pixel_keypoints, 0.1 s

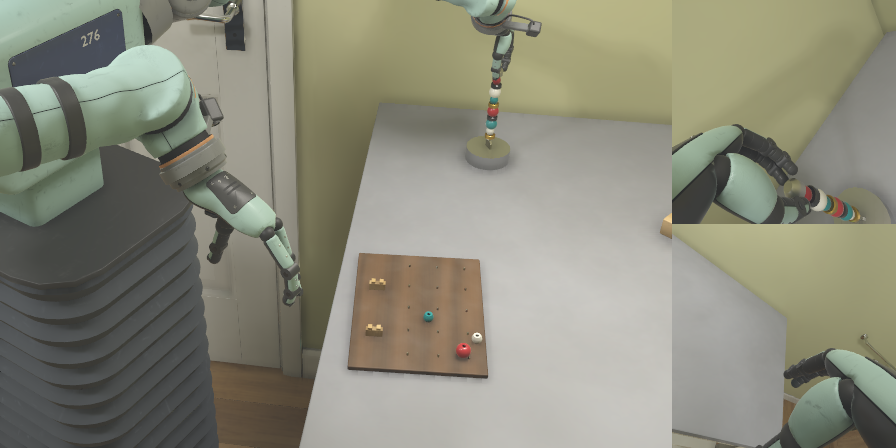R -83 48 885, -1 80 60, 84 33 -44, 81, tips 13 -10 103, 18 89 104, 3 90 105. L 281 -268 1526, 0 80 59, -35 56 -75, 21, tips 13 -22 105, 20 -57 105, 6 -56 105. Base. Camera 875, 0 -80 -60

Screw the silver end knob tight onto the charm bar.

R410422499378545500457598500 L668170499659277498662259501t500500500i500500500m500499500 B500500500
